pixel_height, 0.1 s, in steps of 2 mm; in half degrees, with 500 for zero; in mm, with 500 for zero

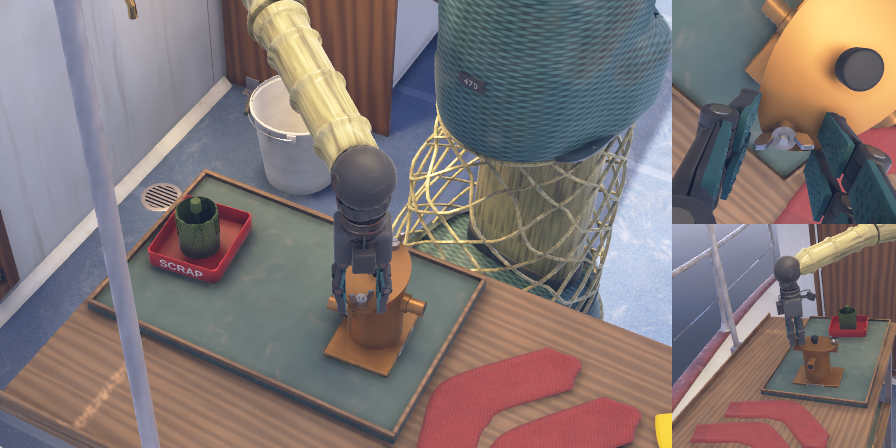R 52 1246 1091, 1 100 -1, 100 -1 2, 45. Camera 2259, 1 71 70, 100 -1 0

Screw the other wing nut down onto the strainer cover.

R361292506500447501500
